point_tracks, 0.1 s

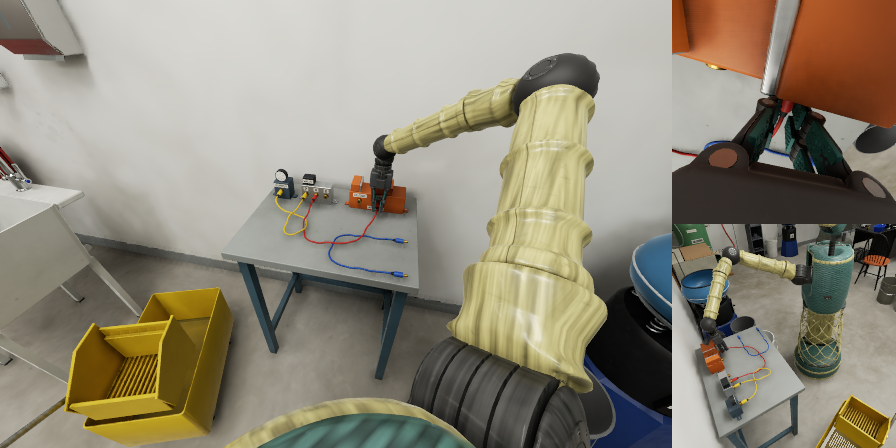R 167 -73 999, -3 84 54, 97 15 -18, 15. Base. Head -40 39. Camera 629, 0 -78 -63
0: (380.5, 176.4, 0.934)
1: (372.4, 204.1, 1.002)
2: (381.2, 205.2, 0.996)
base: (0.000, 0.000, 0.000)
head: (-0.697, 0.681)

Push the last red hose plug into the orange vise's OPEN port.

0: (380.3, 176.4, 0.935)
1: (374.0, 204.0, 1.004)
2: (379.0, 204.6, 1.000)
